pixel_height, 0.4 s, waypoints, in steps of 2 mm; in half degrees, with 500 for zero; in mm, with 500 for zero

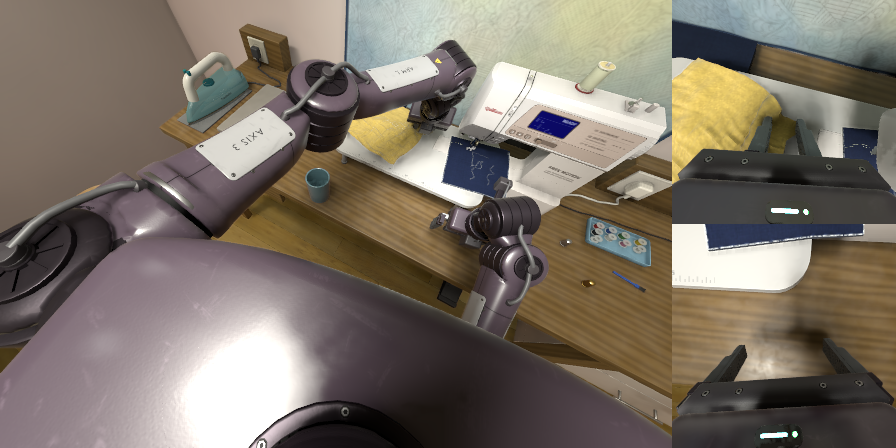R 311 531 233, 12 95 29, 93 0 -38, 110. L 272 494 576, 19 83 52, 93 0 -36, 33. Camera 1335, 0 90 44, 100 0 0

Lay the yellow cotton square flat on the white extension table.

R456232402500500500500 L426127420498501501501
